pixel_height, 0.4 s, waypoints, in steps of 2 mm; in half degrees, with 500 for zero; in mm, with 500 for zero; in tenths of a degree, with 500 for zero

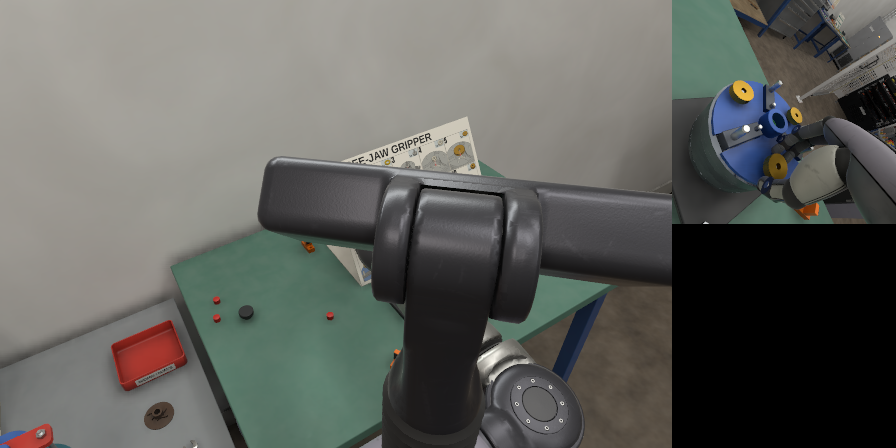R 132 759 739, -1 100 0, 80 0 -60, 26, tips 14 21 104, 20 59 106, 5 59 104, -9 35 48. Base. Camera 1721, -3 64 77, 100 5 0

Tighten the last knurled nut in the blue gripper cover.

R414269482500380499501t499499500i500501500m500500501r500499505
